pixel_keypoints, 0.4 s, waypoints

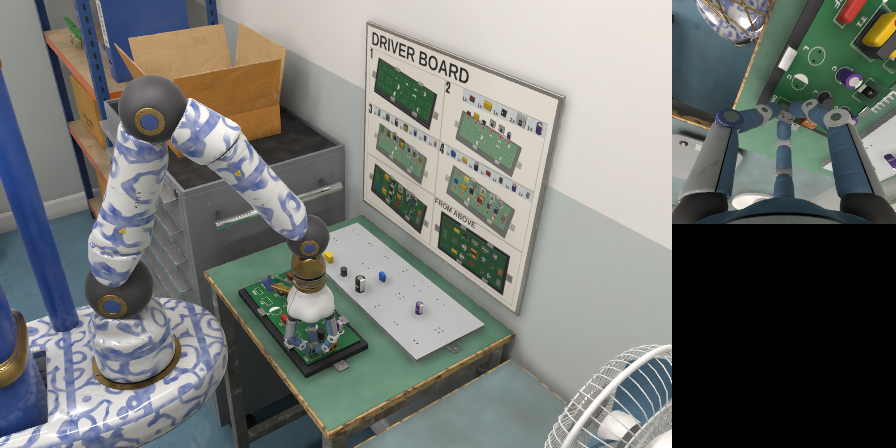R -45 231 1178, 1 83 55, 84 -30 45, 14, tips 0 -14 146, 14 8 146, -13 7 146. Base. Camera 879, -1 -84 -55

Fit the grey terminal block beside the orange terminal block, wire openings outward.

R474608501471682503480676498t500502499i496498498m504498498 B500500500
